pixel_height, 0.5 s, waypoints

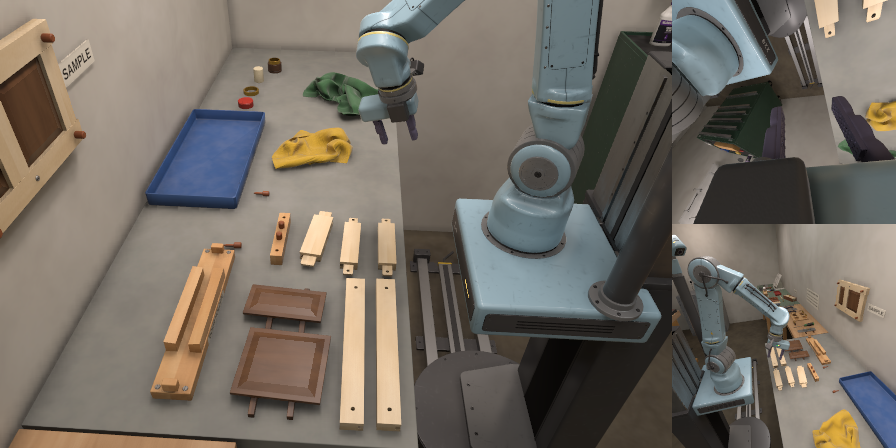R 151 499 889, 34 93 9, -92 31 25, 48. Base. Camera 745, 1 63 77, 100 -2 0

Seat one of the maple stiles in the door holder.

R387226147463493525500 B500500500
